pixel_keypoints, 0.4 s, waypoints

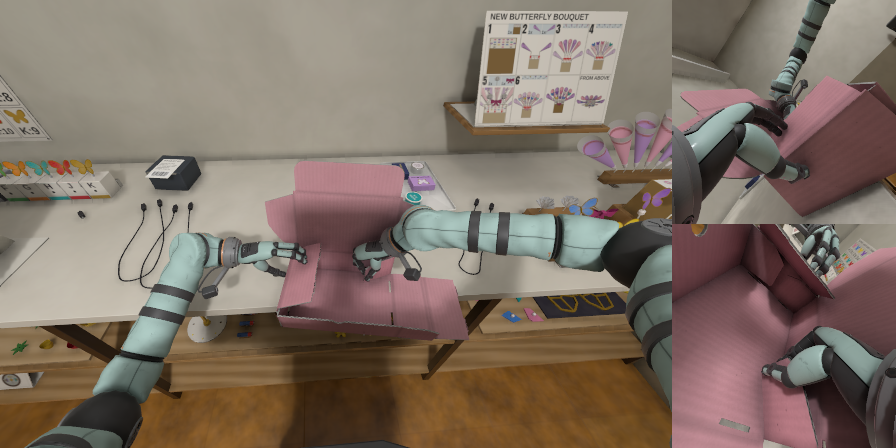R 70 118 625, 0 71 71, -95 -22 22, 0, tips 25 30 104, 17 33 102, 4 35 100. L -98 95 569, 69 47 55, -72 54 44, 58, tips 13 -4 104, 18 -75 105, 4 -74 105. Base. Camera 1369, 1 -71 -70

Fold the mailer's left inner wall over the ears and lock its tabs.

R532525512530575509522572509t493534482i498487492m500500500 L430518499448571507475556538i500501501m500500500 B500500500
